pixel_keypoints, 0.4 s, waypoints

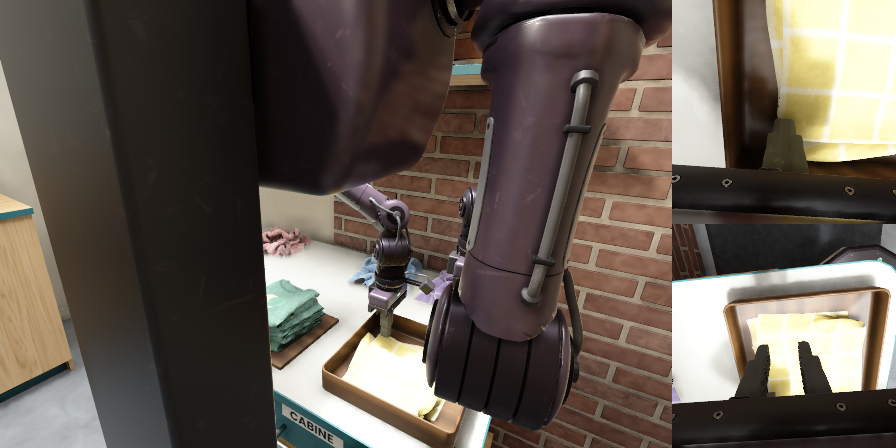R 248 169 642, -1 95 32, -56 26 -79, 27. L 119 256 817, -2 95 32, -56 25 -79, 0. Base. Camera 530, 1 -95 -32

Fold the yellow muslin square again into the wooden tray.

R629588455622669447617683468 L553588503547658499551650506 B500500500
